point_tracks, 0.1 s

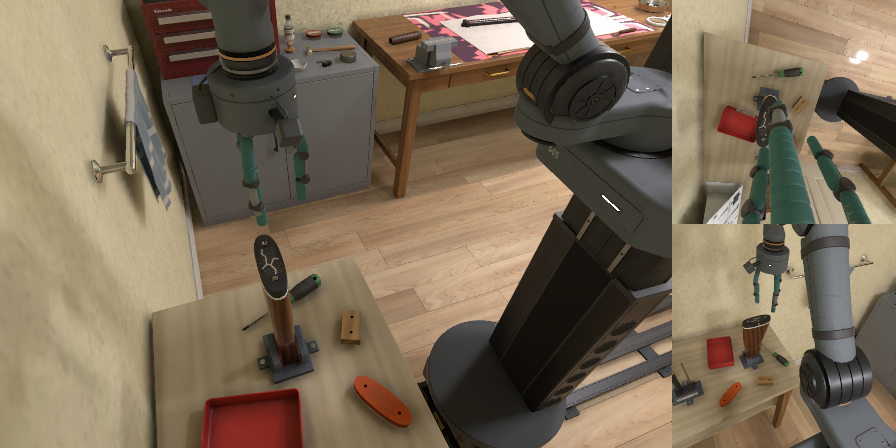R -95 -40 609, 2 70 71, 26 -69 67, 71. Base. Camera 777, 0 -70 -71
0: (259.7, 126.1, 0.523)
1: (259.8, 216.8, 0.578)
2: (282.2, 177.2, 0.639)
base: (0.000, 0.000, 0.000)

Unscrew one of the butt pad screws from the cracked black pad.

0: (253.0, 149.8, 0.545)
1: (257.5, 226.4, 0.612)
2: (271.9, 202.4, 0.649)
